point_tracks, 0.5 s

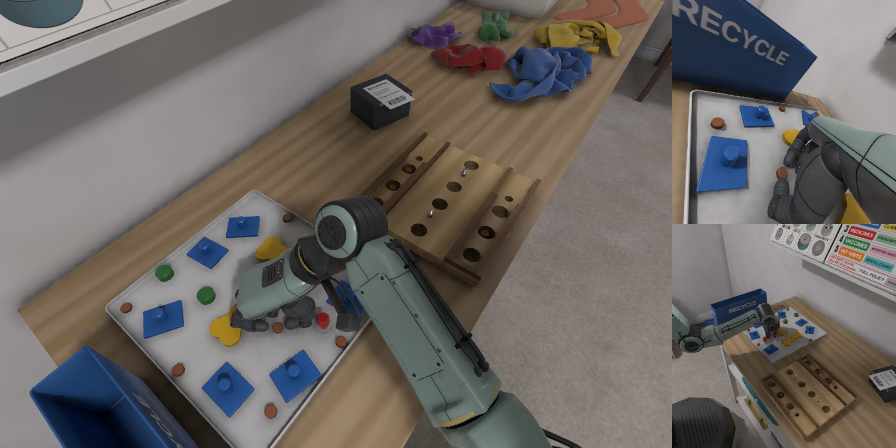R -98 170 596, 2 63 78, -100 6 -2, 12, tips 22 34 129, 24 78 131, 8 52 89, -13 48 80. Base. Camera 573, -3 -63 -78
0: (263.9, 290.5, 0.503)
1: (286.2, 324.1, 0.596)
2: (267.2, 325.4, 0.596)
3: (0.022, 0.034, 0.129)
4: (0.024, 0.078, 0.131)
5: (0.008, 0.052, 0.089)
6: (-0.013, 0.048, 0.080)
base: (0.000, 0.000, 0.000)

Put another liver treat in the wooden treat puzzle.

0: (263.8, 290.4, 0.502)
1: (283.3, 324.2, 0.596)
2: (269.9, 325.2, 0.596)
3: (0.022, 0.039, 0.129)
4: (0.025, 0.069, 0.131)
6: (-0.013, 0.048, 0.079)
